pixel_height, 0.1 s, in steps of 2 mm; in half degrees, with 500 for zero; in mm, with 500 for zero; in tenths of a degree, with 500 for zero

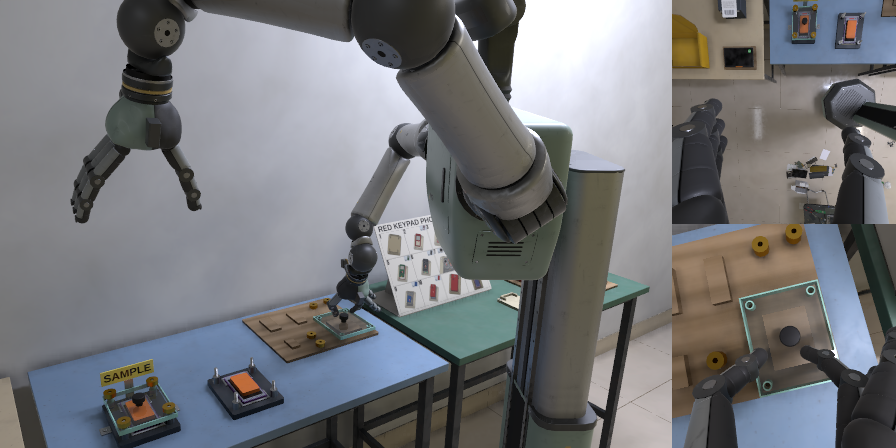R 36 734 1537, -18 88 44, 91 -1 41, 36, tips 0 -28 145, 23 102 129, 0 26 146, -23 99 132. L -263 201 752, -20 97 16, 86 9 50, 126, tips 0 76 145, 23 -74 147, 0 -74 147, -23 -74 147. Base. Camera 1588, 0 29 96, 100 -1 0

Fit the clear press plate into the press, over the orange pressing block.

R344306429499503500501t500500500i500500500m500500500r500505496 L138201694500500500500 B500500500
